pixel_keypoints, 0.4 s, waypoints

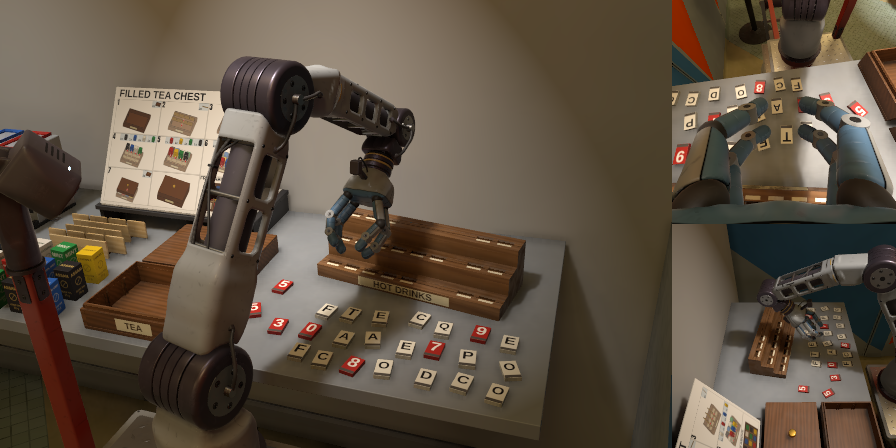R 28 39 1230, -31 91 -28, -88 -16 45, 33, tips 18 -25 147, 18 25 146, -18 25 146, -18 -25 146. Base. Camera 1510, -6 -90 -44

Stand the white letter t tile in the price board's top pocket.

R535508536529595531501585532t500500500i500501500m500501500r500499500 B500500500
